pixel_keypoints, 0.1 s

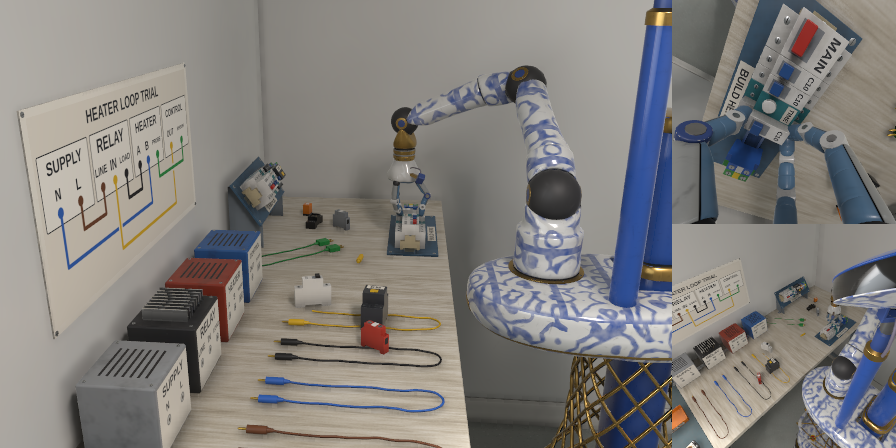R 187 -36 1858, 2 94 33, -99 -2 11, 28, tips 0 -48 147, 5 7 144, -6 8 145. Base. Camera 647, -1 -95 -32

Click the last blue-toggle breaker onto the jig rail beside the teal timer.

R566425501571487502560487501t500523495i488489490m513489491 B500500500
